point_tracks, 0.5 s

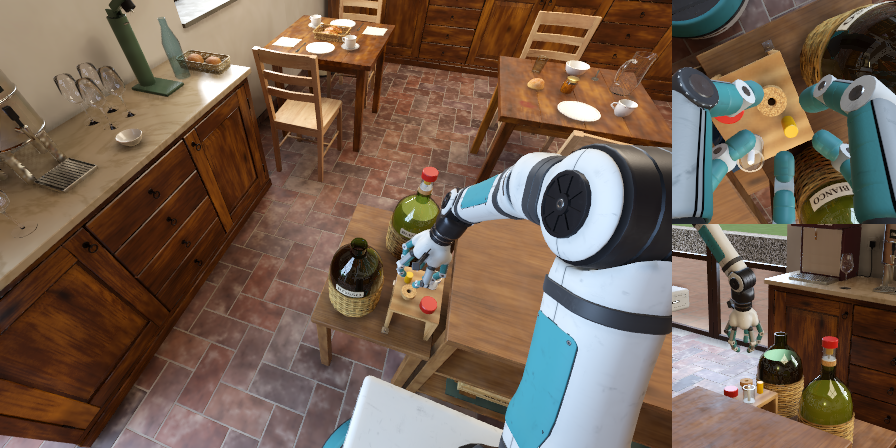R 217 132 832, -23 67 71, 8 -71 70, 53, tips 0 -38 146, 31 -10 145, 19 26 145, -19 26 145, -31 -10 145. Camera 1041, 0 -64 -77
0: (433.8, 243.8, 0.748)
1: (415.2, 282.1, 0.807)
2: (412.5, 260.3, 0.858)
3: (0.000, -0.038, 0.146)
4: (0.031, -0.010, 0.145)
5: (0.019, 0.026, 0.145)
6: (-0.019, 0.026, 0.145)
7: (-0.031, -0.010, 0.145)

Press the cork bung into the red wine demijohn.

0: (421.0, 250.4, 0.767)
1: (412.3, 287.7, 0.832)
2: (408.4, 263.3, 0.884)
4: (0.035, -0.011, 0.146)
5: (0.022, 0.031, 0.146)
6: (-0.023, 0.031, 0.146)
7: (-0.035, -0.011, 0.146)
